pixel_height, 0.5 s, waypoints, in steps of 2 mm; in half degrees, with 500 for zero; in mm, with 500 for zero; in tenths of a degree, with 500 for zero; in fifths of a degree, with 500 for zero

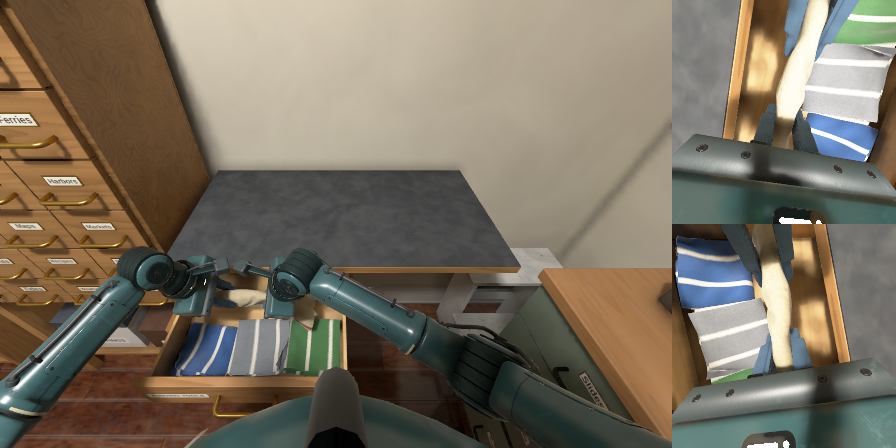R -150 534 341, -44 85 29, 0 -33 95, 19. L -237 533 345, 34 89 31, -1 34 -94, 23. Base. Head 0 42. Camera 1379, 0 67 74, 100 0 0

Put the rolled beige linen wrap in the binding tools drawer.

R269304412502499500496 L232302413502500500496 B500500500
